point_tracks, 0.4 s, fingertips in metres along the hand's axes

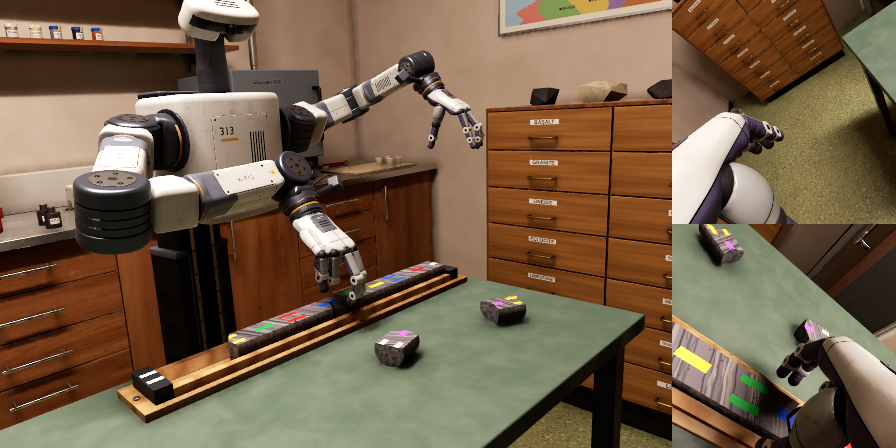R 5 115 931, 6 97 22, 68 12 -73, 62, tips 15 8 125, 24 85 126, 6 85 125, -10 40 66, -22 39 60. L 289 -199 1331, 6 98 21, -78 -8 62, 96, tips 15 12 123, 21 -106 124, 4 -106 125, -13 -107 122, -28 -104 102. Base. Camera 366, -6 -98 -21
0: (333.5, 222.0, 0.906)
1: (322.3, 284.6, 0.961)
2: (354.4, 294.4, 0.901)
3 thumb: (0.015, 0.008, 0.125)
4 index: (0.024, 0.085, 0.126)
5 middle: (0.006, 0.085, 0.125)
6 ring: (-0.010, 0.040, 0.066)
7 little: (-0.022, 0.039, 0.060)
10: (450.5, 93.3, 1.306)
11: (430.6, 143.1, 1.367)
12: (473.2, 142.6, 1.295)
13 thumb: (0.015, 0.012, 0.123)
14 index: (0.021, -0.106, 0.124)
15 middle: (0.004, -0.106, 0.125)
16 ring: (-0.013, -0.107, 0.122)
17 little: (-0.028, -0.104, 0.102)
base: (0.000, 0.000, 0.000)

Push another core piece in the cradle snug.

0: (335.1, 231.8, 0.911)
1: (324.1, 293.6, 0.966)
2: (356.0, 303.8, 0.907)
4 index: (0.024, 0.086, 0.125)
5 middle: (0.006, 0.086, 0.125)
10: (450.3, 93.4, 1.307)
11: (430.4, 143.2, 1.368)
12: (473.1, 142.7, 1.295)
